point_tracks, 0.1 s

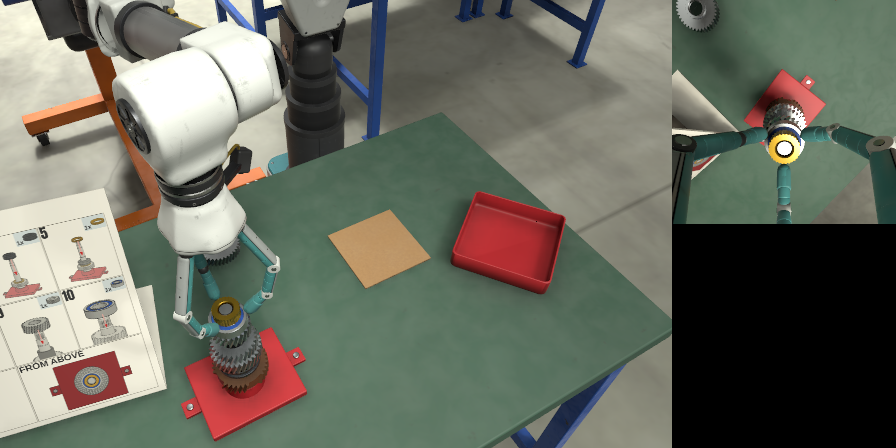R -132 100 681, 0 67 74, 60 60 -54, 42, tips 0 -27 200, 23 14 199, -24 13 199. Base. Camera 765, -1 -67 -75
0: (207.3, 242.4, 0.591)
1: (211.9, 290.0, 0.697)
2: (237.5, 324.9, 0.664)
3: (0.000, -0.027, 0.200)
4: (0.023, 0.014, 0.199)
5: (-0.024, 0.013, 0.199)
base: (0.000, 0.000, 0.000)

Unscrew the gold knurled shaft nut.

0: (207.3, 242.4, 0.591)
1: (228.4, 285.6, 0.701)
2: (220.2, 329.4, 0.660)
3: (0.000, -0.028, 0.200)
4: (0.023, 0.013, 0.199)
5: (-0.023, 0.013, 0.200)
